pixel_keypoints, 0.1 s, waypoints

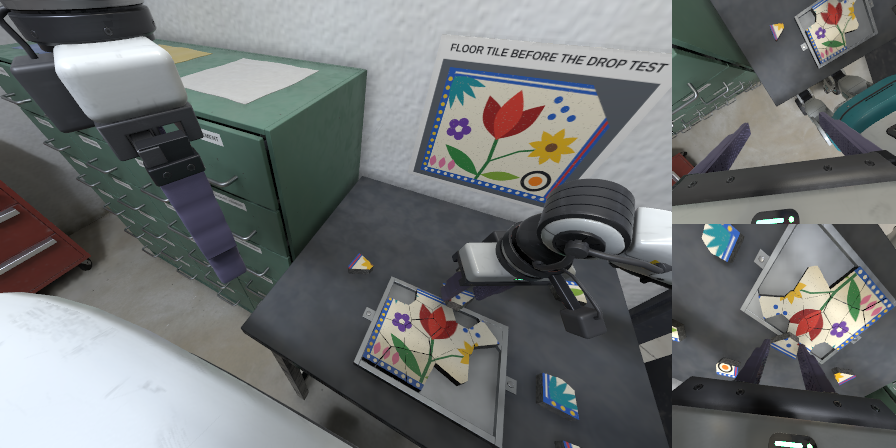R 238 128 458, 0 51 86, -100 1 -1, 51. L -143 2 266, 0 70 72, 63 56 -54, 128. Base. Camera 501, 0 -69 -72

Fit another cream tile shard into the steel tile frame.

R661566501641600500608600501 L305333503396567504348451502 B493500460
